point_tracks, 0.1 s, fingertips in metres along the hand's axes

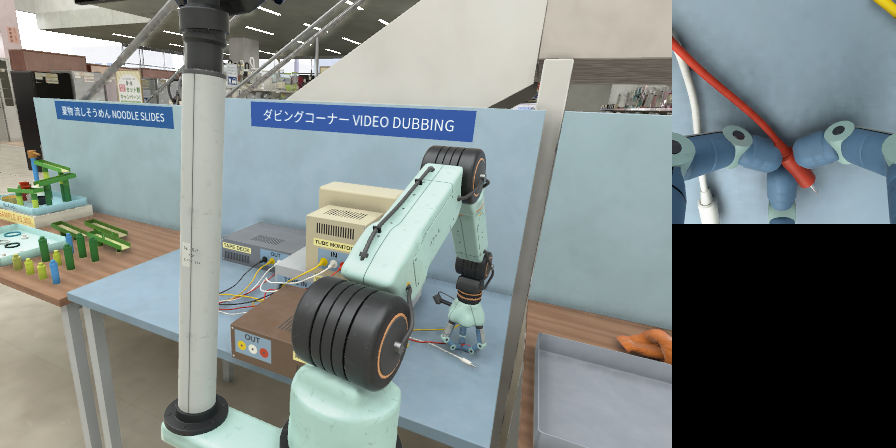R 338 337 1077, -3 96 29, 97 -4 22, 7, tips 0 -10 131, 13 8 131, -10 4 131. Base. Camera 622, 4 -96 -29
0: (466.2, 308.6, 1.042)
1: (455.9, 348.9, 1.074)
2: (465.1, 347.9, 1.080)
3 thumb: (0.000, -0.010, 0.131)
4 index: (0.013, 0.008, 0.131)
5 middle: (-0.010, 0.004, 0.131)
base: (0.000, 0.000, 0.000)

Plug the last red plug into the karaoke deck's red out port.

0: (466.2, 308.3, 1.042)
1: (457.1, 348.6, 1.074)
2: (463.8, 347.9, 1.079)
3 thumb: (0.000, -0.004, 0.127)
4 index: (0.002, 0.001, 0.124)
5 middle: (0.000, 0.000, 0.124)
